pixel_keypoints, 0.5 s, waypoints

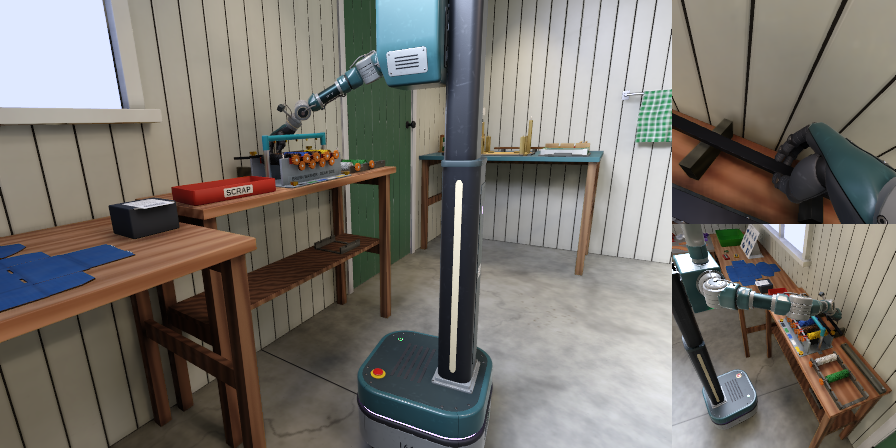R -264 -298 1590, -18 98 0, -77 -15 62, 12, tips 14 32 124, 23 59 125, 6 60 125, -10 43 56, -22 42 51. Base. Camera 1015, -4 -97 -25

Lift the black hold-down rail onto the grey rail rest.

R443355501440396503437396498t504525490i498487495m499489495r500500500l500500501 B500500500
